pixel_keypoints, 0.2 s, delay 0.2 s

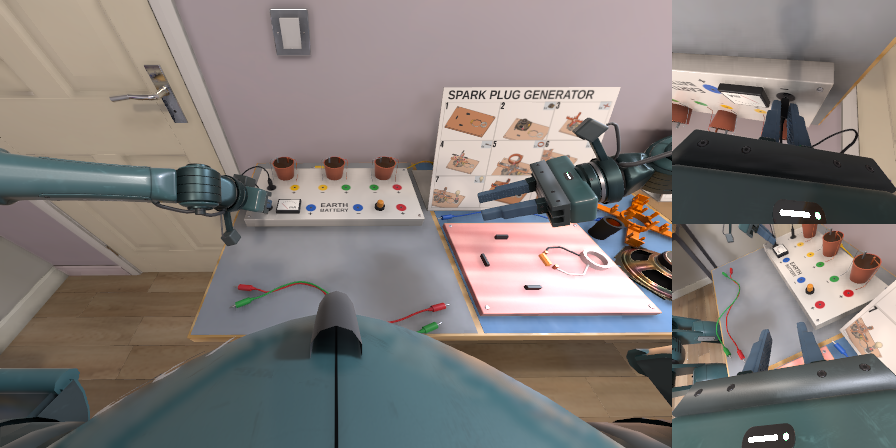R 278 -35 410, -80 20 56, 26 -73 63, 36. L -182 -54 566, 18 2 98, -97 -18 18, 11. Base. Head 0 49. Camera 442, 0 -66 -75

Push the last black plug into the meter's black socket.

R741440503651486502646456502 L400465529424476521431477525 B500500500
